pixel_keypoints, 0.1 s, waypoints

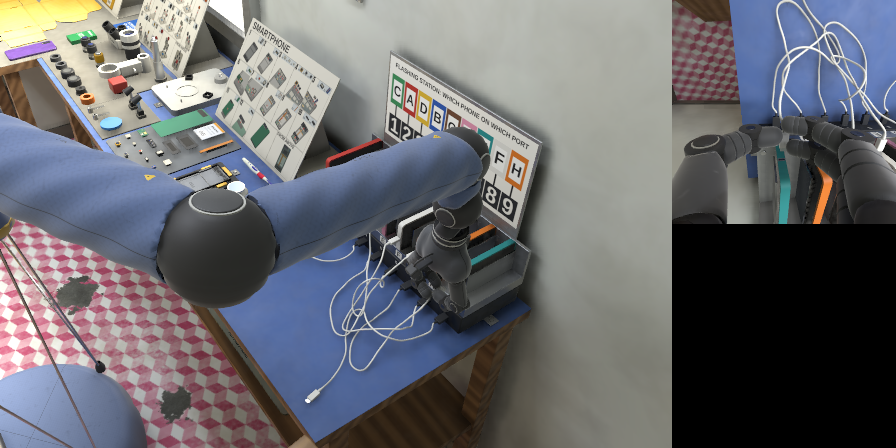R 185 131 1198, -2 62 79, -55 -66 51, 0, tips 0 -13 159, 15 6 160, -15 14 161. Base. Camera 1001, 1 -75 -66

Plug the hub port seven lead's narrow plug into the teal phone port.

R606548496607607496597593499t500509495i500493496m500491495 B500500500
